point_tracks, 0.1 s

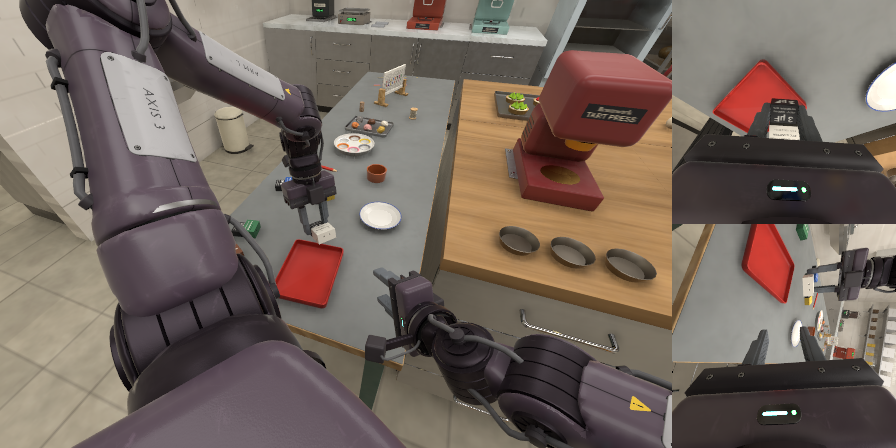R 85 114 518, -32 -20 93, -18 -95 -27, 45. L -48 4 686, 12 85 51, 88 -33 35, 37. Camera 556, 0 -73 -68
0: (421.6, 320.5, 0.407)
1: (384.3, 301.6, 0.527)
2: (379.5, 270.0, 0.509)
10: (306.3, 178.1, 0.625)
11: (325.4, 220.8, 0.696)
12: (304.1, 228.7, 0.676)

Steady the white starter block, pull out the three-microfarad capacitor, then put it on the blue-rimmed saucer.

0: (421.5, 320.6, 0.407)
1: (384.2, 301.7, 0.526)
2: (379.5, 270.0, 0.509)
10: (320.8, 188.1, 0.604)
11: (338.2, 235.3, 0.659)
12: (321.8, 240.9, 0.646)
